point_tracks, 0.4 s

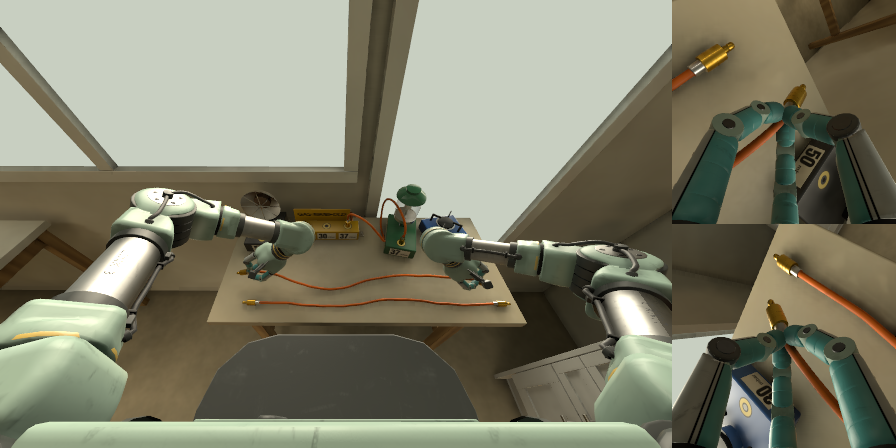R 423 167 685, 70 49 52, -71 44 54, 1, tips 0 -7 145, 9 3 147, -9 3 147. L -260 146 703, -70 47 54, -72 -46 -52, 1, tips 0 6 145, 8 -3 147, -10 -4 147. Base. Head 0 48. Camera 1523, 0 -67 -75
0: (457.0, 261.9, 0.622)
1: (477.0, 276.7, 0.679)
2: (469.9, 278.8, 0.690)
3: (0.000, -0.007, 0.145)
4: (0.009, 0.003, 0.147)
5: (-0.009, 0.003, 0.147)
10: (273.2, 254.2, 0.638)
11: (249.1, 268.2, 0.698)
12: (255.3, 270.6, 0.709)
13: (0.000, 0.006, 0.145)
14: (0.008, -0.003, 0.147)
15: (-0.010, -0.004, 0.147)
base: (0.000, 0.000, 0.000)
head: (0.000, 0.837)

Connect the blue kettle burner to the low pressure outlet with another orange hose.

0: (479.8, 244.6, 0.565)
1: (490.9, 266.4, 0.632)
2: (478.9, 267.1, 0.647)
3: (0.000, 0.005, 0.138)
4: (-0.013, -0.007, 0.132)
5: (0.014, -0.008, 0.132)
10: (280.6, 232.5, 0.590)
11: (262.4, 253.8, 0.661)
12: (269.1, 254.6, 0.672)
13: (0.000, 0.000, 0.142)
14: (-0.006, 0.003, 0.138)
15: (0.003, 0.002, 0.139)
